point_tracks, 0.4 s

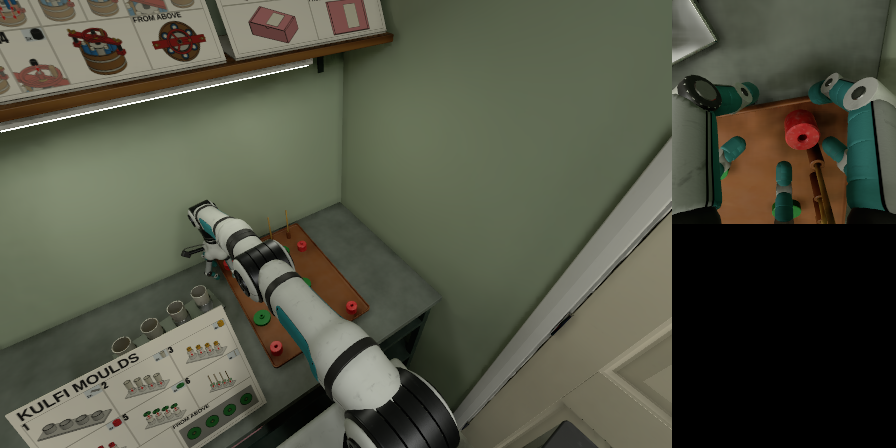R -377 145 1119, 2 68 73, 50 -64 59, 82, tips 0 -49 147, 46 -15 147, 29 40 146, -29 40 146, -46 -15 146. Base. Camera 912, 0 -73 -69
0: (216.2, 242.5, 1.032)
1: (215.8, 275.5, 1.089)
2: (236.3, 254.4, 1.149)
3: (0.000, -0.049, 0.147)
4: (0.046, -0.015, 0.147)
5: (0.029, 0.040, 0.146)
6: (-0.029, 0.040, 0.146)
7: (-0.046, -0.015, 0.146)
base: (0.000, 0.000, 0.000)

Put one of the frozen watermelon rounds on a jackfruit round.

0: (216.3, 243.4, 1.033)
1: (216.4, 275.6, 1.093)
2: (235.9, 255.3, 1.150)
3: (0.000, -0.046, 0.147)
4: (0.043, -0.014, 0.147)
5: (0.027, 0.037, 0.146)
6: (-0.027, 0.037, 0.146)
7: (-0.044, -0.014, 0.146)
